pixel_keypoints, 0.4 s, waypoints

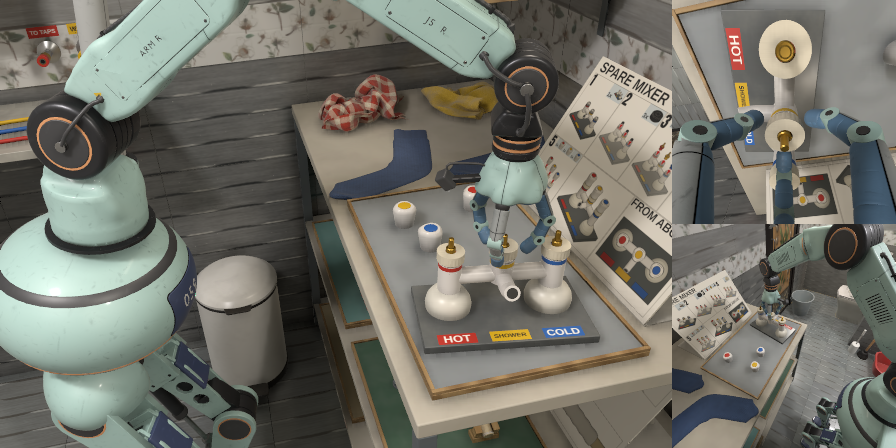R 241 31 867, 5 83 55, 47 -51 72, 48, tips 0 -32 146, 28 16 147, -27 16 146. Base. Camera 645, -6 -84 -54

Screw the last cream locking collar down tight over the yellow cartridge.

R674421500680549498652512502t500500500i500500500m500499500
